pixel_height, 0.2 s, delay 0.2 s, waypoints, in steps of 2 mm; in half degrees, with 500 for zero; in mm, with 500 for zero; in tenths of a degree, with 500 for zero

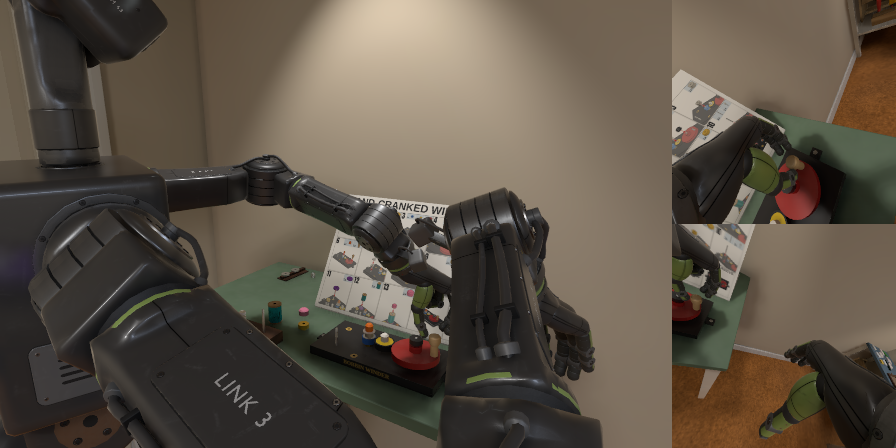R 214 297 440, -1 100 0, 84 1 54, 96, tips 15 -12 123, 21 106 124, 4 106 125, -13 107 122, -28 104 102. L 175 370 698, 3 100 0, -95 3 -32, 28, tips 15 -25 124, 23 -68 125, 6 -68 125, -10 -40 65, -22 -40 58. Base. Camera 1264, 0 24 97, 100 1 0

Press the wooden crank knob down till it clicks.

R521376484501500499500t500500500i500500500r500500500l500500500 L434326448503500485501t500500500i500500500m500500500r500500501l501501500 B500500500
